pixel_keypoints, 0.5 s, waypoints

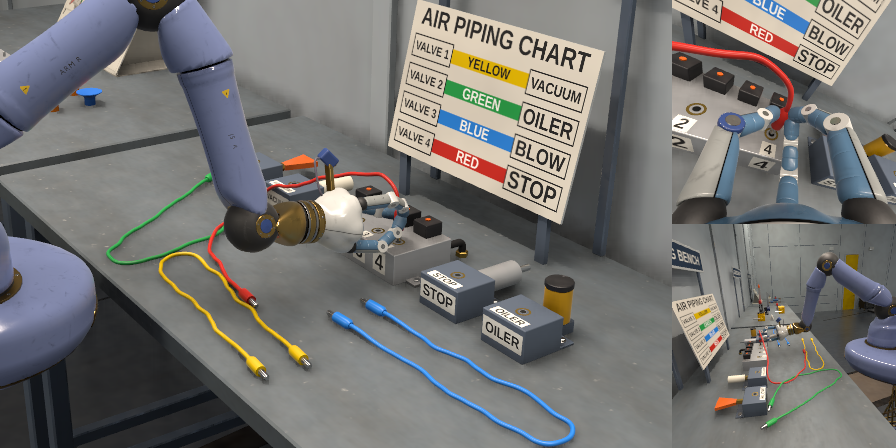R 88 -9 1589, 80 -4 60, 56 42 -71, 9, tips 0 -14 147, 11 8 144, 1 10 141. Base. Camera 714, 1 -92 -40

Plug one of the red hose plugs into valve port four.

R493503502551490503565504501t500525485i475485482m512482486 B500500500
